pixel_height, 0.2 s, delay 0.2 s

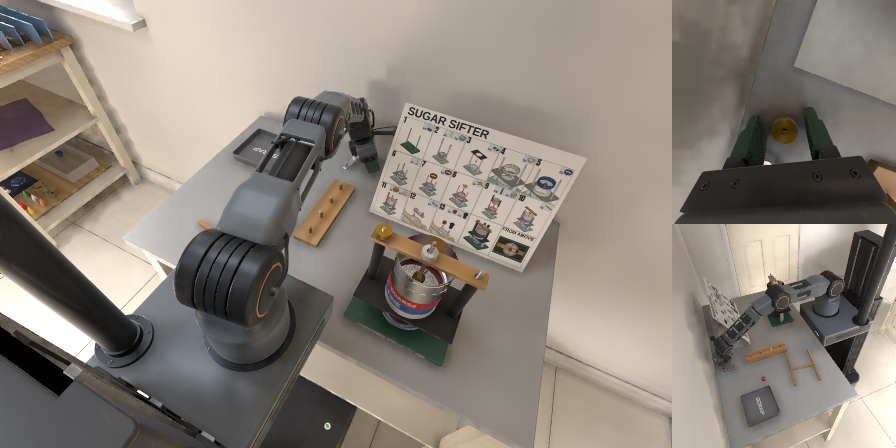R 148 721 825, 38 93 2, 6 0 -100, 48. Base. Camera 741, 4 78 62, 100 -5 0

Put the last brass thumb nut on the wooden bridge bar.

R371161020500500500453 B500500500
